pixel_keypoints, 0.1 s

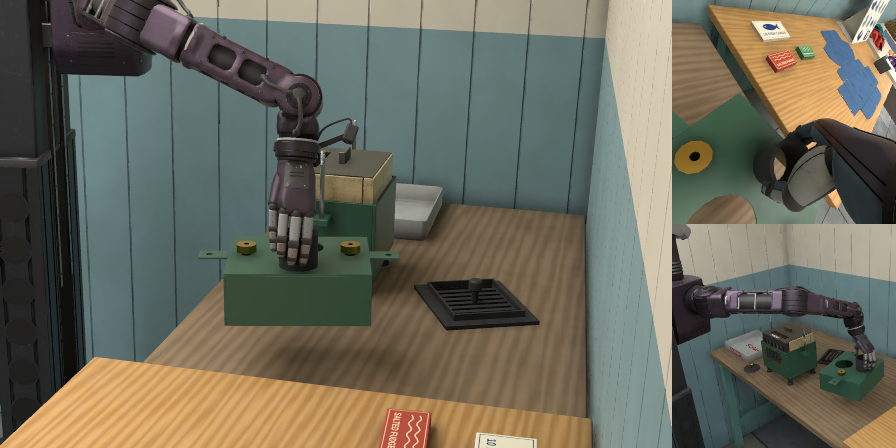R -53 24 1491, -10 81 57, 2 58 -82, 50, tips 17 20 104, 19 83 105, 3 82 105, -12 72 102, -23 71 93. Base. Camera 683, 3 -95 -30

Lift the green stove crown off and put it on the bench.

R449442489448528487444564495t504548468i498461495m501477497r501495500l500500500 B500500500
